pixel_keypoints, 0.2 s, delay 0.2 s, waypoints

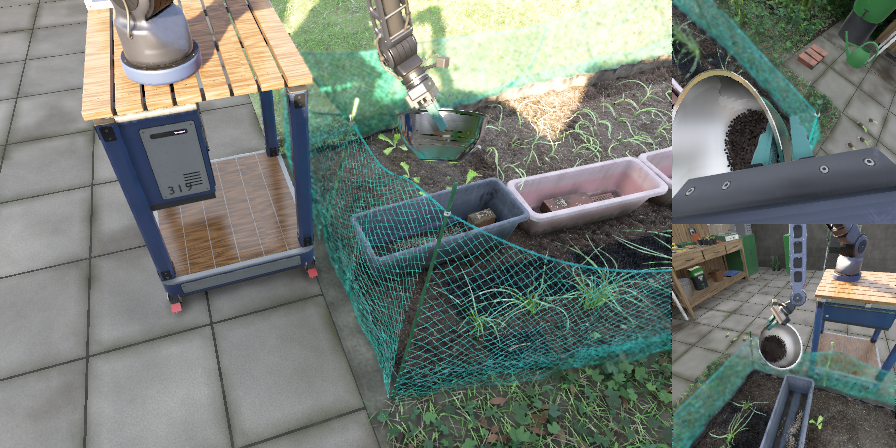R 277 -257 1236, 55 82 15, -35 39 -85, 18. Camera 1478, 1 -69 -73

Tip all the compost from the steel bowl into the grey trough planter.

R609340572633392566633395578
